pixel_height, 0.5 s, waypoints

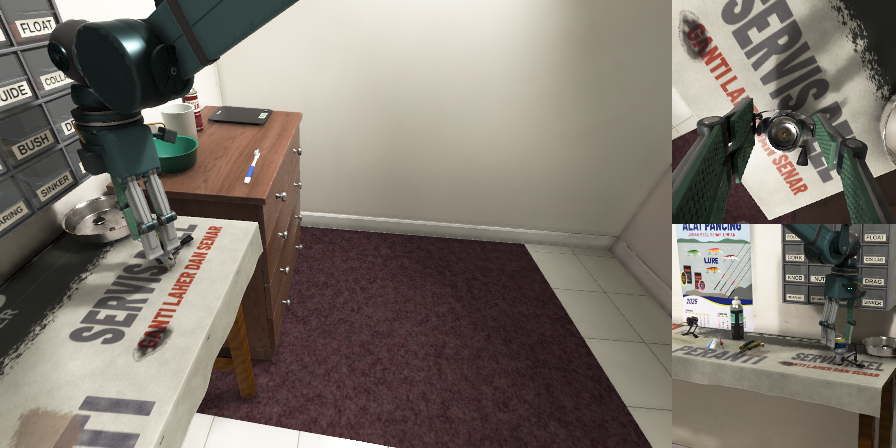R -331 404 484, 2 100 -7, -82 6 57, 71. Camera 495, 3 59 80, 100 -6 0

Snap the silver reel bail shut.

R135244083476503514492
